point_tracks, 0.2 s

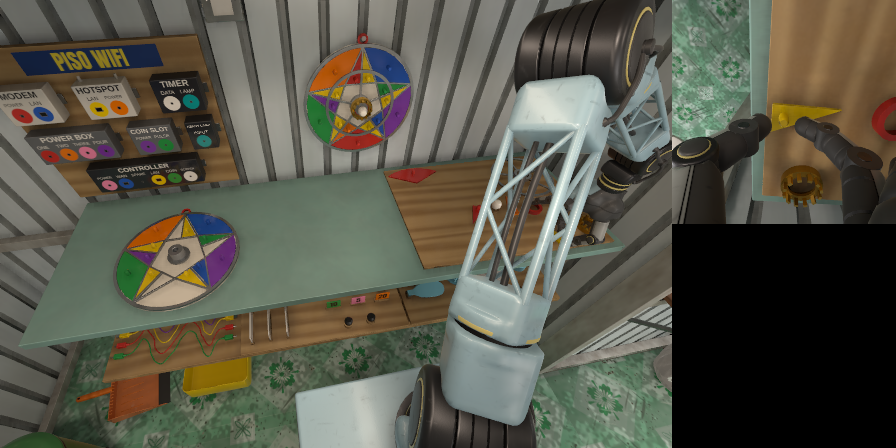R 655 26 882, 0 67 75, -21 -73 65, 24, tips 0 -25 175, 30 125 157, 0 22 178, -30 125 156. Base. Camera 724, 0 -66 -75
0: (594.5, 201.6, 0.792)
1: (573.5, 238.1, 0.868)
2: (562.7, 226.5, 0.896)
3: (0.000, -0.025, 0.175)
4: (0.030, 0.125, 0.157)
5: (0.000, 0.022, 0.178)
6: (-0.030, 0.125, 0.156)
base: (0.000, 0.000, 0.000)

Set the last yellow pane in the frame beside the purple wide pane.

0: (592.2, 204.1, 0.799)
1: (570.6, 239.0, 0.877)
2: (561.9, 229.5, 0.900)
3: (0.000, -0.021, 0.176)
4: (0.030, 0.125, 0.156)
5: (0.000, 0.017, 0.178)
